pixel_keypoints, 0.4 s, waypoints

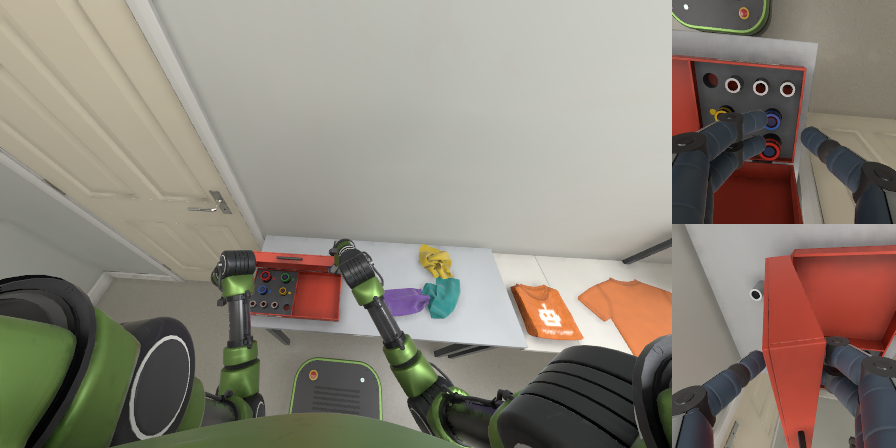R -12 130 811, -32 33 89, -6 93 -36, 28, tips 0 -23 146, 12 22 147, -12 22 147. L -325 230 776, 2 57 82, -100 -6 6, 28, tips 0 23 146, 12 -22 147, -12 -22 147. Base. Camera 941, 0 -59 -81

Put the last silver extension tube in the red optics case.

R507542499496545497495560502t500501500i500500500m500500500 L388564402400577432416579426t500501500i500500500m500500500 B500500500
